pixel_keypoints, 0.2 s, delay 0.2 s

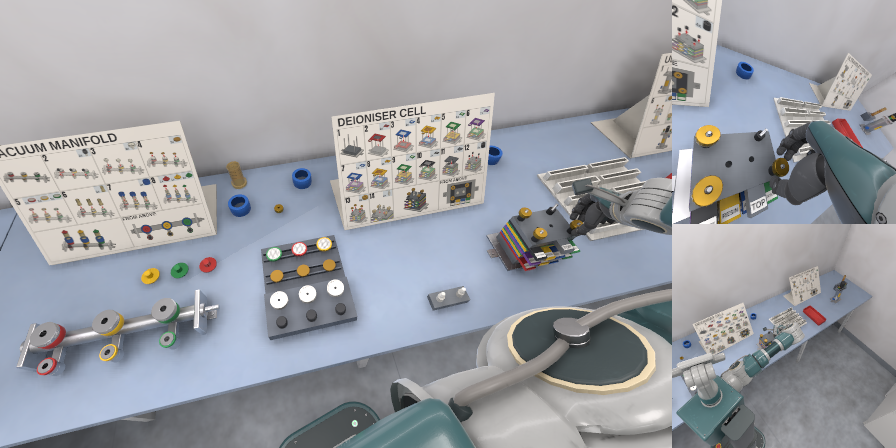R 554 0 704, 1 56 83, 48 -73 49, 30, tips 15 24 124, 24 70 125, 7 69 125, -10 40 66, -21 39 60. Base. Head -27 55. Camera 713, 0 -57 -82

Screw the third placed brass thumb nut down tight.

R778447500738509504740490497t500503500i500494500m500493500r500500499l500500500 B500500500
